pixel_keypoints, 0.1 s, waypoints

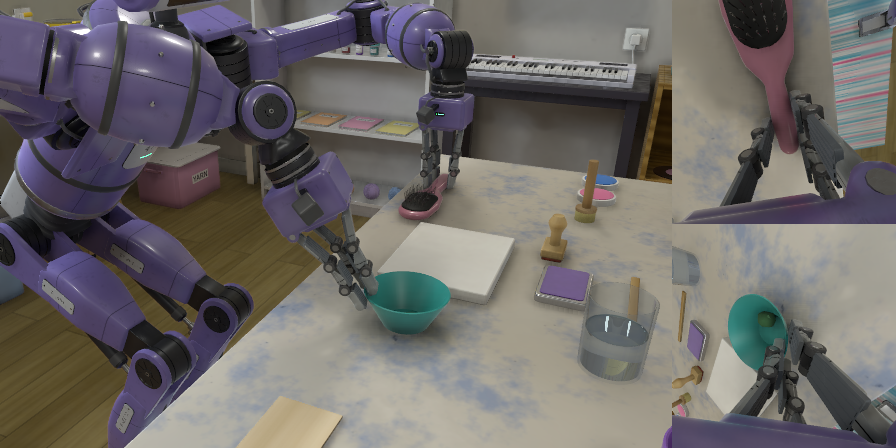R 35 75 800, 50 82 29, -86 41 32, 1. L 213 -95 1261, 0 92 39, -90 -17 40, 27. Camera 1185, 0 -92 -40

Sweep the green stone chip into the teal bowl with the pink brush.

R479469499531581500520588498 L608341499599427496608429504
